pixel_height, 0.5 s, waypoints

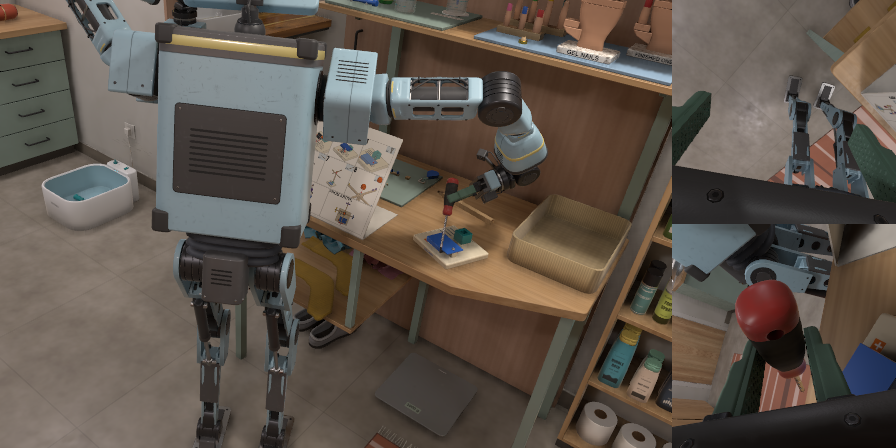R 370 734 1349, -89 40 -22, 9 62 78, 32. L -397 542 1709, 0 100 0, 99 0 -10, 110. Base. Camera 900, 4 53 85, 100 -8 0

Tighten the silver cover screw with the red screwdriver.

R460198197564447503468 L186063358 B500500500
